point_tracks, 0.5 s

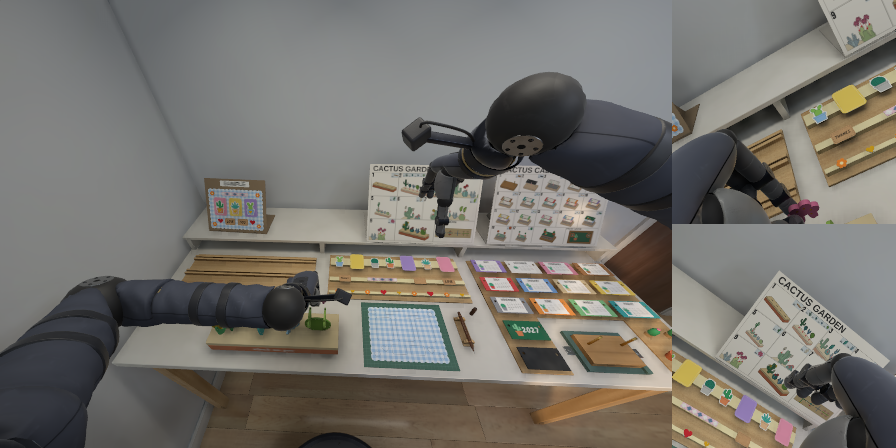R 184 -27 427, 0 75 66, 8 -66 75, 96, tips 15 -12 123, 21 106 124, 4 106 125, -13 107 122, -28 104 102. L -51 201 597, 15 69 71, 6 71 -70, 0, tips 16 -39 124, 16 -55 126, 6 -44 66, -10 -42 59, -21 -41 53. Base. Head 5 41. Camera 728, 0 -75 -66
0: (453.2, 147.2, 0.348)
1: (439.6, 229.3, 0.383)
2: (424.6, 191.9, 0.470)
3: (0.015, -0.012, 0.123)
4: (0.021, 0.106, 0.124)
5: (0.004, 0.106, 0.125)
6: (-0.013, 0.107, 0.122)
7: (-0.028, 0.104, 0.102)
10: (304.7, 274.8, 0.512)
11: (315.9, 301.9, 0.590)
12: (316.0, 294.8, 0.604)
13: (0.016, -0.039, 0.124)
14: (0.016, -0.055, 0.126)
15: (0.006, -0.044, 0.066)
16: (-0.010, -0.042, 0.059)
17: (-0.021, -0.041, 0.053)
base: (0.000, 0.000, 0.000)
head: (0.080, 0.719)

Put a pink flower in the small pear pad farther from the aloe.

0: (452.9, 147.0, 0.347)
1: (439.3, 229.2, 0.383)
2: (424.4, 191.7, 0.470)
10: (309.3, 279.2, 0.516)
11: (319.8, 305.6, 0.594)
12: (319.7, 298.3, 0.608)
13: (0.016, -0.043, 0.123)
14: (0.017, -0.051, 0.125)
15: (0.006, -0.043, 0.068)
16: (-0.010, -0.042, 0.060)
17: (-0.021, -0.040, 0.055)
base: (0.000, 0.000, -0.001)
head: (0.082, 0.721)
